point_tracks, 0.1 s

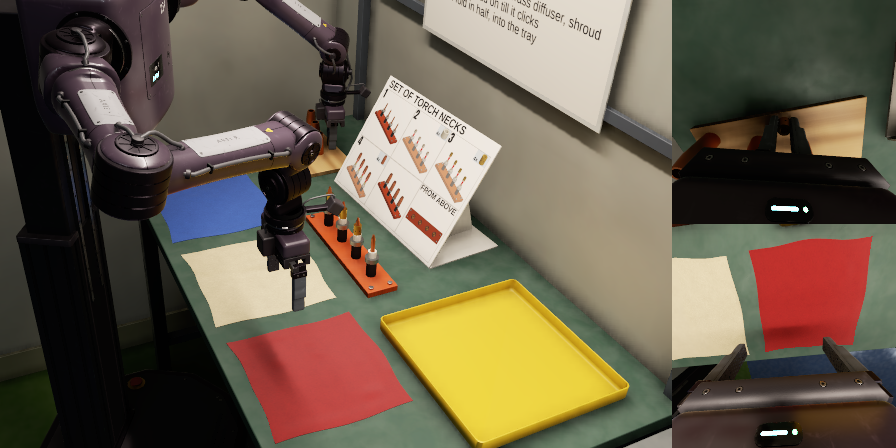R -88 103 1323, -3 84 54, 41 51 -76, 110. L -12 -222 2081, -4 84 54, 17 54 -82, 16. Base. Camera 970, 3 -84 -54
0: (284.0, 224.7, 1.258)
1: (271.3, 262.0, 1.372)
2: (298.2, 304.4, 1.274)
10: (332.1, 101.3, 2.016)
11: (331.6, 144.9, 2.066)
12: (329.5, 138.9, 2.096)
base: (0.000, 0.000, 0.000)

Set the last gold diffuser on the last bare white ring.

0: (284.0, 224.6, 1.258)
1: (271.3, 261.9, 1.372)
2: (298.3, 304.4, 1.274)
10: (332.1, 98.7, 2.011)
11: (331.6, 142.3, 2.062)
12: (329.6, 136.7, 2.090)
